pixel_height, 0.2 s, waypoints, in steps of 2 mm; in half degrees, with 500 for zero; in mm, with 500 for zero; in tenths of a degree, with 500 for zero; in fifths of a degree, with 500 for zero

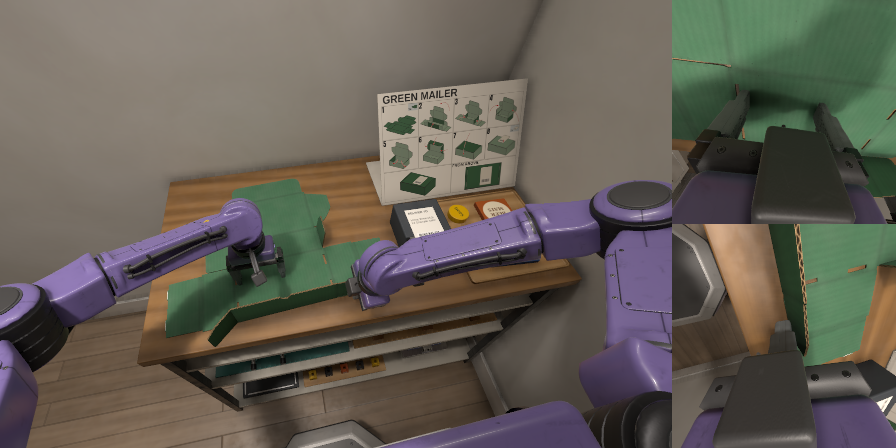R 52 673 324, -16 96 23, -23 -27 94, 0. L -183 682 380, 0 100 1, 98 0 20, 93. Base. Head -12 52. Camera 1477, 0 79 62, 100 0 0

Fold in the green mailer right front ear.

R353281404491499504500 L260276391499501500501 B500500500
